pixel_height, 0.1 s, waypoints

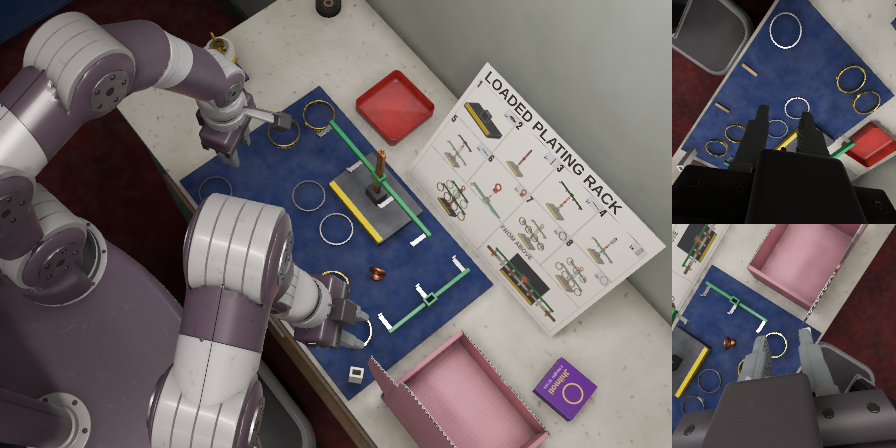R 36 1124 231, 50 86 -9, -17 0 -98, 31. L -158 1137 536, 1 100 0, 39 0 92, 32. Base. Camera 1387, 1 94 34, 100 -1 0

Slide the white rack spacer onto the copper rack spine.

R331326206501500501500 L234148251500501500500 B501500500
